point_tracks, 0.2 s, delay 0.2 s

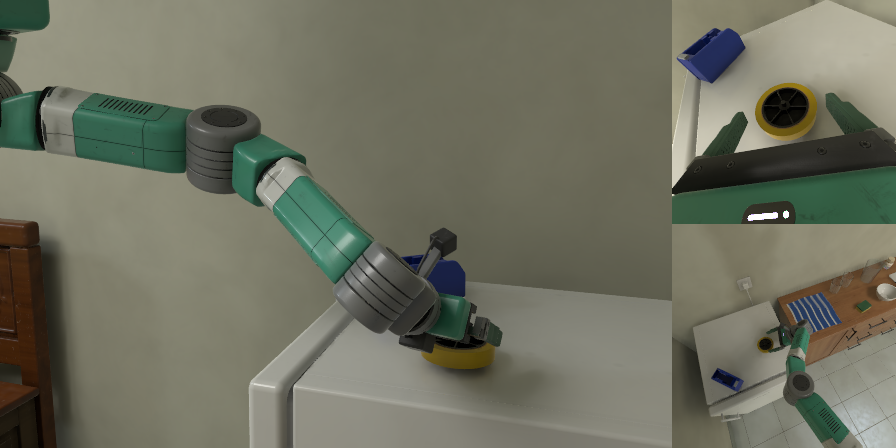R 152 137 897, 48 32 82, 84 12 -53, 110. Base. Camera 370, 1 -98 -20
0: (415.2, 307.2, 0.799)
1: (405.9, 317.3, 0.932)
2: (497.5, 336.9, 0.863)
base: (0.000, 0.000, 0.000)

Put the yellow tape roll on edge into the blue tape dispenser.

0: (419.0, 317.5, 0.814)
1: (409.4, 326.0, 0.947)
2: (499.7, 345.9, 0.877)
